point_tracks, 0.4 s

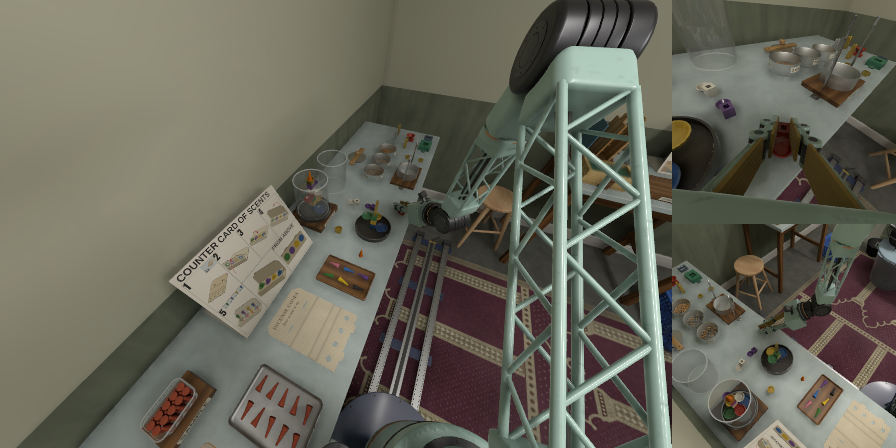R 308 -90 1070, -23 -22 95, 96 -21 18, 22. Base. Camera 781, 0 -66 -76
0: (413.4, 208.1, 0.956)
1: (395.4, 205.1, 1.067)
2: (403.4, 203.4, 1.074)
base: (0.000, 0.000, 0.000)

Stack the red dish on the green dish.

0: (412.5, 200.7, 0.904)
1: (396.2, 197.7, 1.018)
2: (402.8, 196.8, 1.022)
